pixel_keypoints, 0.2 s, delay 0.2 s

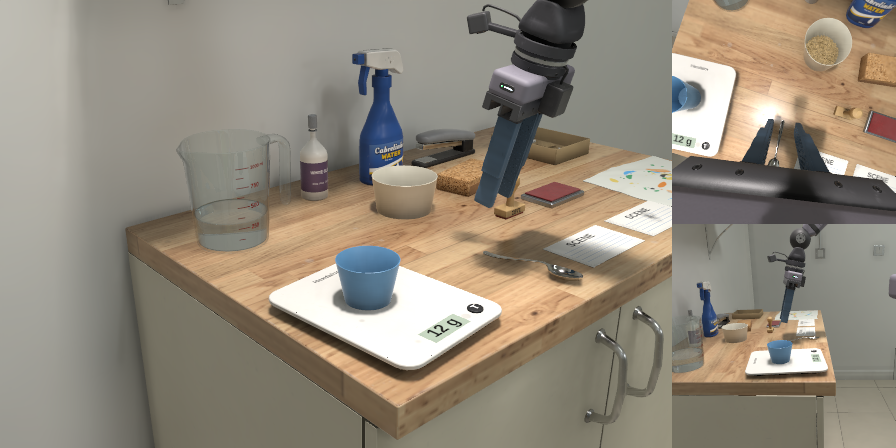R 205 -43 932, -18 84 51, 64 -29 71, 38. Camera 1277, -2 -93 -38

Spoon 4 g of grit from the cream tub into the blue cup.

R691377504665521495688500493
